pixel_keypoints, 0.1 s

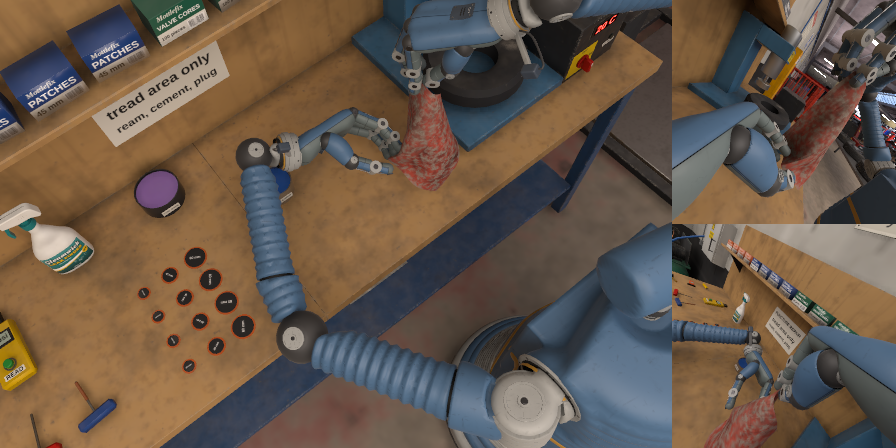R 164 -283 1137, -14 36 92, -95 -31 -2, 0, tips 21 66 197, 37 78 199, 7 80 198, -22 81 194. L 123 -158 1339, 89 45 12, -39 86 -33, 33, tips 26 -46 198, 37 -105 200, 7 -105 199, -22 -104 194. Camera 2170, -9 -43 -90

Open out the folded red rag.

R599229500586290500576285500t508524492i499487495m501495498r500500500 L506363500548410501554387499t500496500i500505500m500505500r500506500
